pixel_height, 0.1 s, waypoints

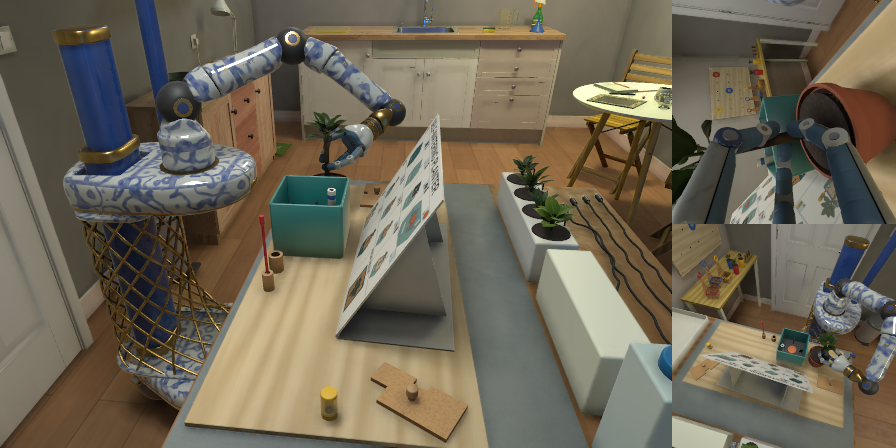R -30 443 1128, -71 34 -61, 55 82 -18, 13, tips 0 -14 146, 11 5 145, -15 9 146. Base. Camera 583, -1 48 88, 100 2 0

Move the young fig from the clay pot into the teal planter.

R326155160500500500487t500504498i496501499m507493496 B500500500
